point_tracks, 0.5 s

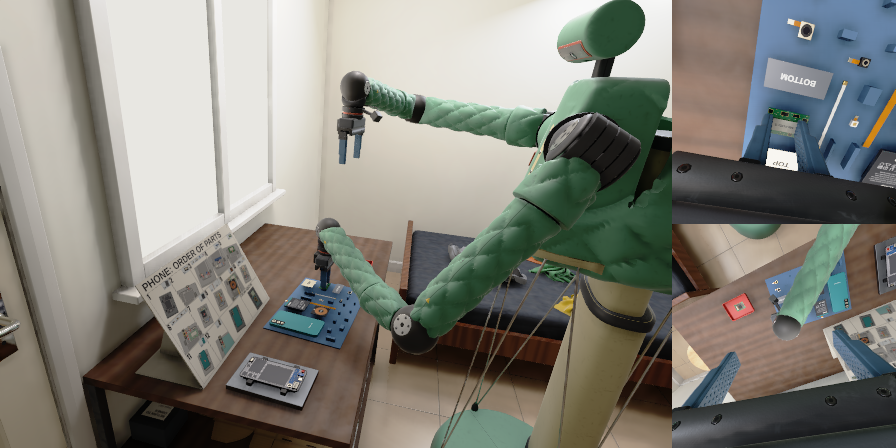R 44 -211 1158, -6 93 36, -41 31 -86, 110. L -40 215 1356, -7 93 36, -31 32 -89, 27. Camera 720, 6 -93 -36
0: (351.8, 116.7, 1.115)
1: (356.2, 153.1, 1.214)
2: (340.8, 159.3, 1.102)
10: (325.9, 251.9, 1.313)
11: (321.9, 284.2, 1.335)
12: (326.2, 278.4, 1.377)

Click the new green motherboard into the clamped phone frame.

0: (351.8, 116.7, 1.115)
1: (356.2, 153.1, 1.214)
2: (340.8, 159.3, 1.103)
10: (321.1, 249.9, 1.259)
11: (317.8, 282.5, 1.289)
12: (320.9, 278.5, 1.316)
